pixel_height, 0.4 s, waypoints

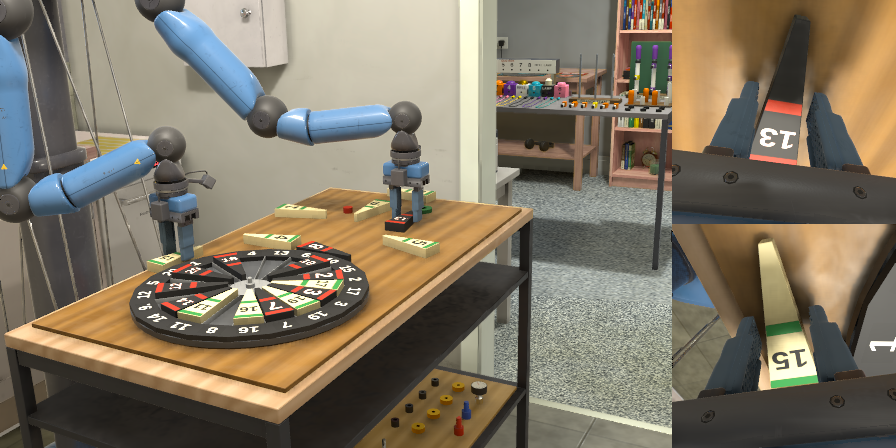R -350 534 1622, 0 100 0, 79 0 -61, 42. L 138 538 1831, 0 100 0, 86 0 -51, 42. Base. Camera 569, -1 29 96, 100 5 0

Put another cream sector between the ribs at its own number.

R177251035500500500485 L406214031500500500485 B500500500
